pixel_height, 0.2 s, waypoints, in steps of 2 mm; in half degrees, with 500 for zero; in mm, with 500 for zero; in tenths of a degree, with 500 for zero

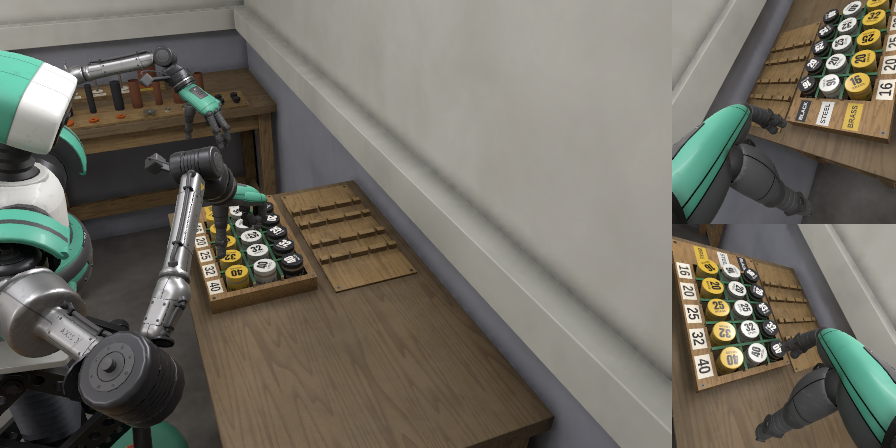R -185 580 876, -1 100 0, 41 0 91, 93, tips 15 -7 124, 24 101 126, 6 101 126, -10 41 66, -21 39 60. L -341 601 1361, -1 100 -1, -91 -1 41, 93, tips 15 7 124, 24 -101 126, 7 -101 125, -10 -40 66, -21 -39 60. Base. Camera 1642, 0 54 84, 100 1 0

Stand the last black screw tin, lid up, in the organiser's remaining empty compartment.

done
